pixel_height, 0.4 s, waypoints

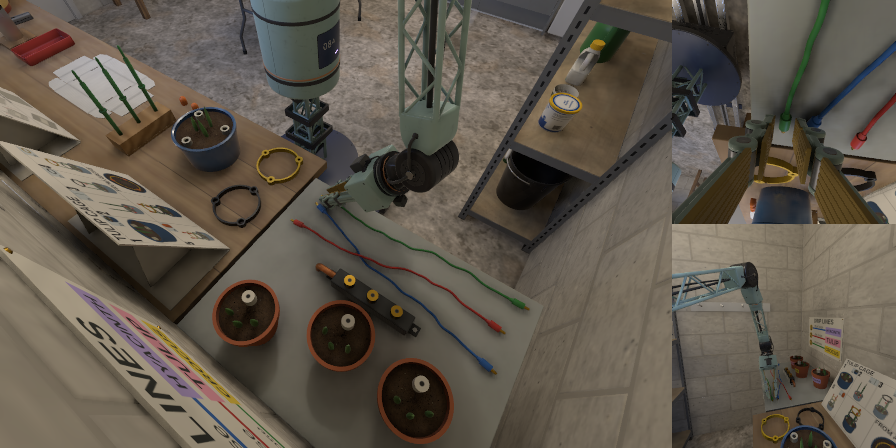R -18 702 515, -53 77 35, -56 0 -83, 25. Camera 734, -1 86 52, 100 1 0

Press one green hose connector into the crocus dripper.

R331195030499499500475
